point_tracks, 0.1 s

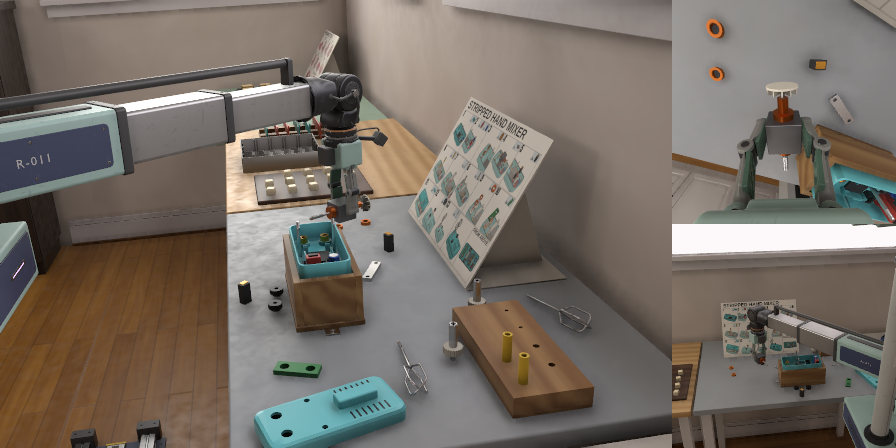R 17 -41 1370, 6 93 36, 56 27 -78, 41. Base. Camera 562, -5 -93 -36
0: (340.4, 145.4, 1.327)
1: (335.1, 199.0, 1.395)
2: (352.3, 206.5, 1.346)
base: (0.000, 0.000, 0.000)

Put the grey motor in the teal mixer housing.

0: (336.5, 125.0, 1.286)
1: (337.3, 181.3, 1.352)
2: (342.4, 188.3, 1.308)
